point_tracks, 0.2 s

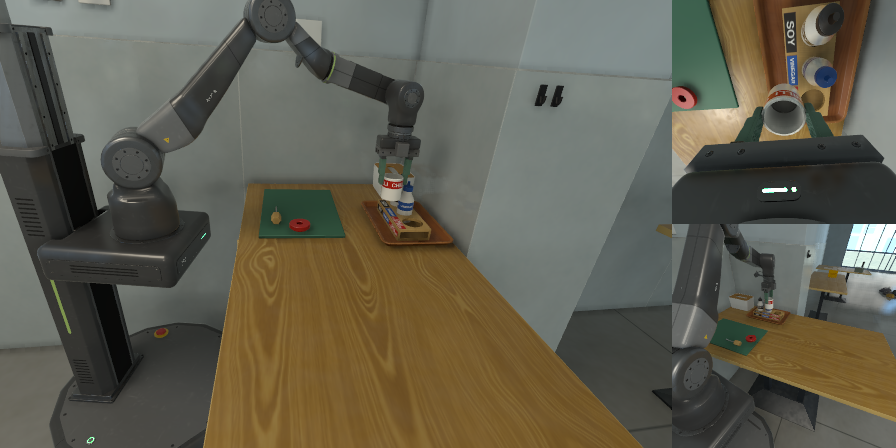R 160 -125 997, -7 90 44, 99 -1 17, 57. Base. Camera 469, 6 -90 -44
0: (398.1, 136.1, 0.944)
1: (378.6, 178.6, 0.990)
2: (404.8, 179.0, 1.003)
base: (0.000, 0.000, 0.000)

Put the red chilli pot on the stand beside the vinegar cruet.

0: (417.6, 137.3, 0.927)
1: (398.8, 180.6, 0.974)
2: (421.9, 180.8, 0.985)
